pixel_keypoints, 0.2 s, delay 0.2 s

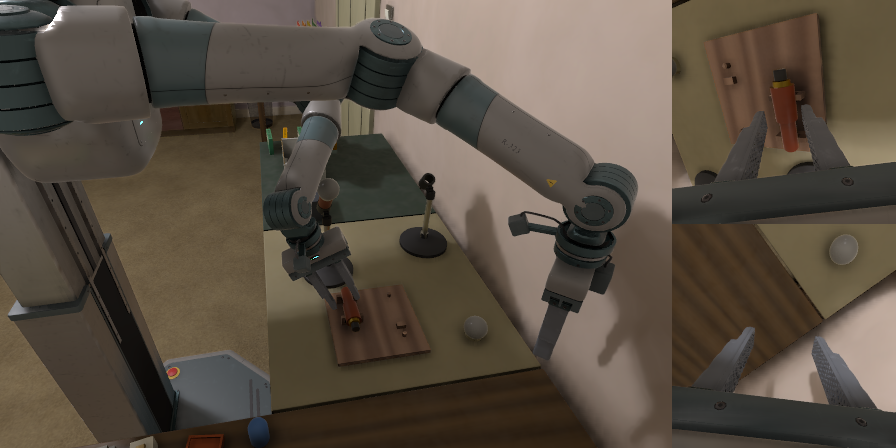R 349 178 646, 6 82 57, 59 -49 64, 72. L 17 161 866, 40 72 56, -90 42 11, 44. Base. Camera 1494, 0 -81 -58

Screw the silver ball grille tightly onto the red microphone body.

R683565672672663652664609659 L488565523498627521524609521 B500500500
